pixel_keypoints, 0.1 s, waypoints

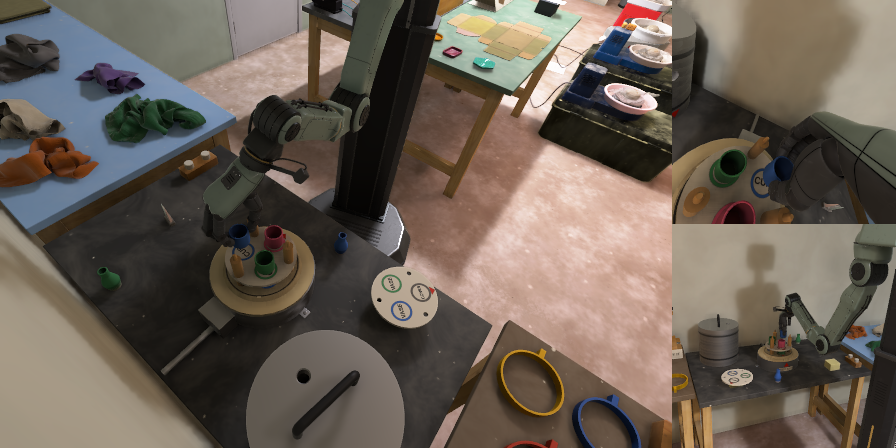R -212 17 756, -8 62 78, -80 43 -42, 35, tips 20 29 148, 31 83 150, 8 83 149, -13 52 68. Base. Camera 816, 8 -63 -78

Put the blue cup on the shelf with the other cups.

R394455504411505499394517507t501508498i500497500m500497499r500500500 B501500500
